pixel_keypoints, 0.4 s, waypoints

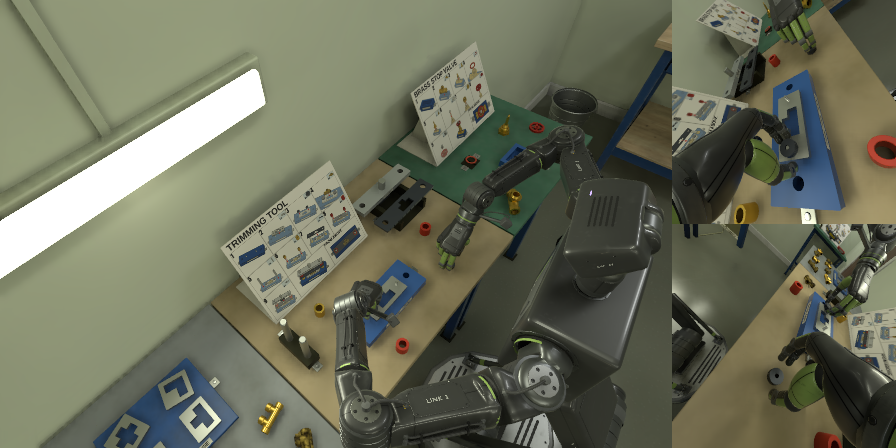R 361 110 1275, 8 60 79, -68 62 -40, 46, tips 15 16 124, 24 77 126, 6 78 125, -10 40 66, -21 39 60. L 100 240 1176, 5 60 80, -41 74 -53, 37, tips 15 -21 125, 24 -73 125, 6 -73 125, -10 -39 65, -21 -39 59. Base. Camera 1143, -6 -60 -79

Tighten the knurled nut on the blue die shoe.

R621518500620542499610560502t500500500i500500500m500500500r500500500l500500501 L536594500535635500534612500t500501500i500500500m500500500r500499500l500500501 B500500500
